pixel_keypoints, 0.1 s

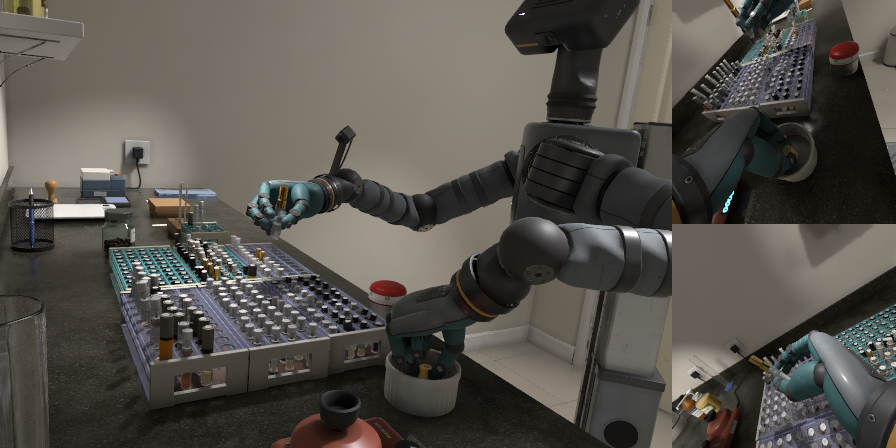R -86 -7 776, -1 47 -88, -98 -17 -7, 9, tips 15 32 124, 24 56 126, 7 57 125, -10 43 56, -22 42 51. L 103 174 644, 0 91 41, 84 22 -49, 5, tips 17 -31 124, 17 -56 126, 7 -45 62, -11 -43 56, -22 -42 51. Camera 332, 8 -98 -20

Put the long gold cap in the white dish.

R448441500447492500433489501t503515495i498491497m500495498r500500500l500500500 L592585500596721498573708502t500502500i501499500m500500500r500500500l500500500
